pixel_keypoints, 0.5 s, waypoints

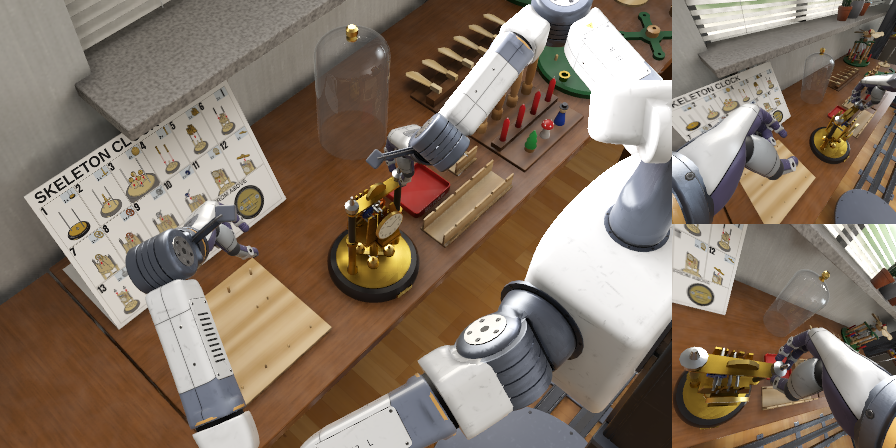R 122 -96 1383, 1 57 82, -29 -78 55, 19, tips 18 29 124, 25 65 125, 5 61 124, -10 43 56, -22 42 51. L -142 24 1170, 56 32 76, 34 76 -56, 21, tips 16 -22 124, 15 -72 126, 6 -43 74, -10 -40 66, -21 -39 59. Base. Camera 1322, -2 -59 -81

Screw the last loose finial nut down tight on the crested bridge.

R567358500567438497558408502t498495500i499503500m501509501r500498506l501498505 L357484500t500500500i500500500m500500500r500500500l500500500 B500500500
